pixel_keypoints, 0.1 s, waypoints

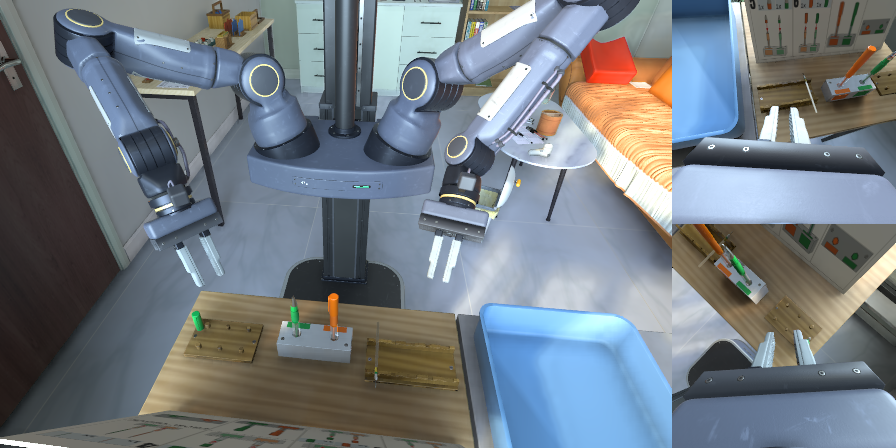R -220 86 681, 36 91 23, -75 42 -51, 27. L 180 86 684, -29 95 -16, -93 -23 29, 15. Base. Camera 1401, 0 -78 -62

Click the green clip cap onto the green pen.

R304508526359577524338602515 L618476500 B501500500
